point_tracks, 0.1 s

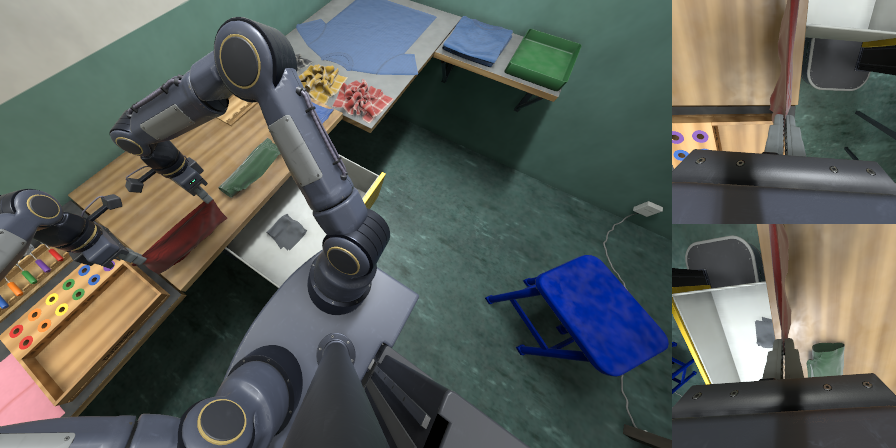R -371 -75 654, 11 48 87, -80 -47 36, 2. L -501 88 579, 12 48 87, 80 47 -37, 2. Base. Head -55 66. Camera 1534, 0 -41 -91
0: (174.5, 167.6, 0.550)
1: (207.2, 198.4, 0.650)
2: (202.5, 195.1, 0.658)
10: (86.3, 237.8, 0.474)
11: (138.9, 260.2, 0.575)
12: (134.6, 255.5, 0.583)
base: (0.000, 0.000, 0.000)
head: (-0.959, 1.151)

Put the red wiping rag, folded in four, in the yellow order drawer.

0: (175.2, 169.3, 0.570)
1: (206.9, 198.7, 0.670)
2: (202.9, 195.8, 0.678)
10: (90.5, 237.3, 0.494)
11: (140.6, 259.1, 0.594)
12: (137.0, 255.1, 0.602)
head: (-0.957, 1.152)
